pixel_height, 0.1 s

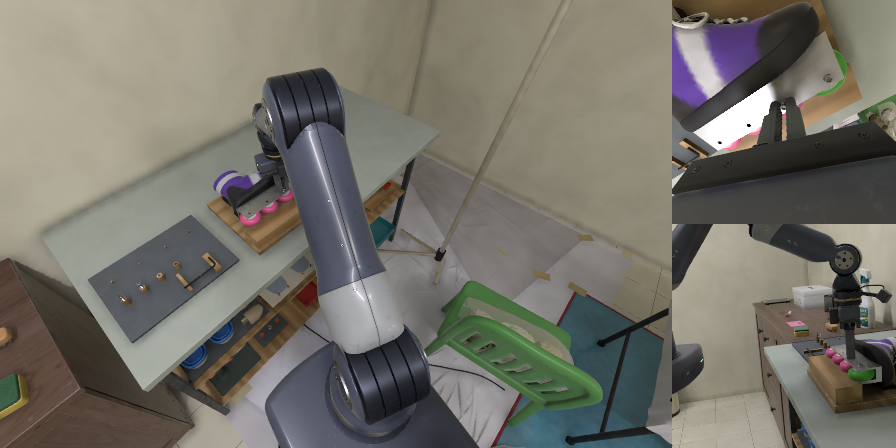R -145 620 641, 0 100 1, 87 -1 50, 9. Base. Camera 720, 1 78 63, 100 -1 0

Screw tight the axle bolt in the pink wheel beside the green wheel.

R282186100500555501491 B500500500
